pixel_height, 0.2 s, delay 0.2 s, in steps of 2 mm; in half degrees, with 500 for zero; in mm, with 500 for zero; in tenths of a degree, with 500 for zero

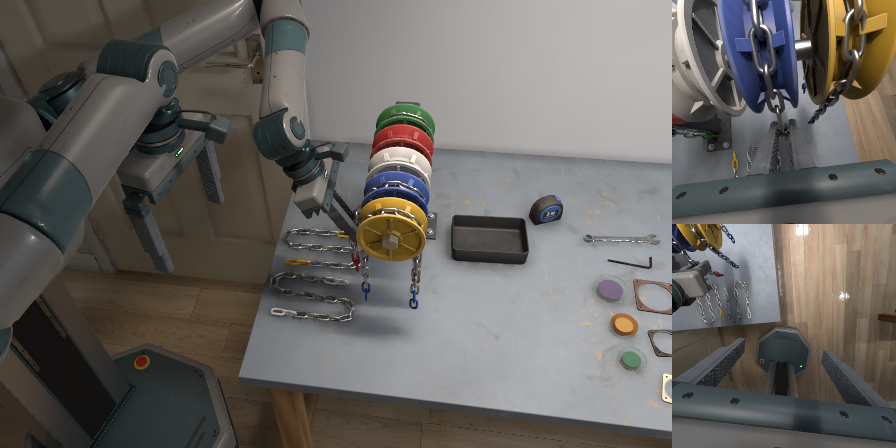R -241 638 577, 0 100 0, -38 0 -92, 128. L -3 877 771, 48 87 -8, -16 0 -99, 17. Base. Camera 1869, -4 74 67, 100 5 0

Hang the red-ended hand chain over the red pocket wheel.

R189227615500500500500 L317196538506500531483 B500500500
